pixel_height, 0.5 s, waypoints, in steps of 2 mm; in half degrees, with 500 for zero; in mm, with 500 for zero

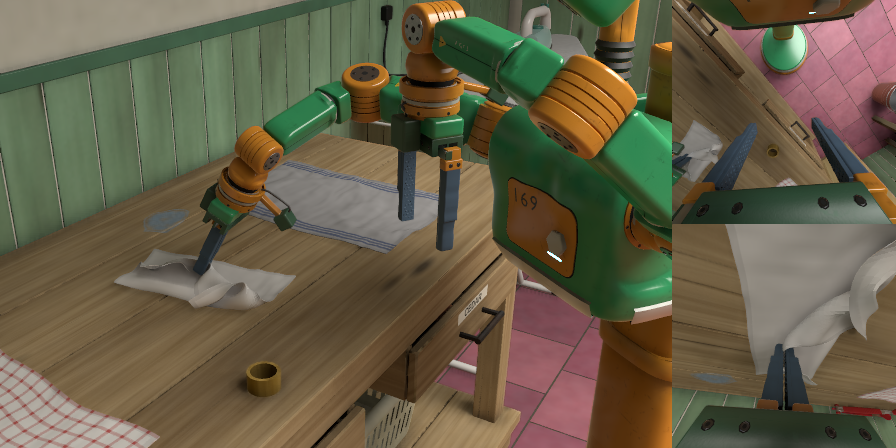R -208 576 1121, -43 88 17, -37 0 -93, 2. L 104 388 858, 0 100 0, 40 0 -91, 80. Camera 1451, 0 41 91, 100 0 0

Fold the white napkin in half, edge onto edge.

R202263438500500501528 L424223532
